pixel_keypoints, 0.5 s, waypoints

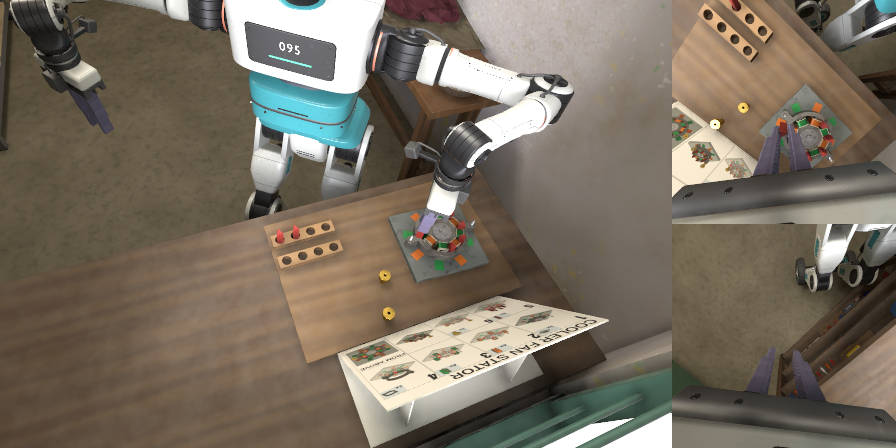R -545 -234 924, -7 52 85, 84 50 -23, 32. L 199 -1 892, -9 51 86, 34 -79 51, 14. Base. Camera 900, 8 -52 -85

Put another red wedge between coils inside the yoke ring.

R240285500257341500273355500 L625464514608504508606514517 B500500500
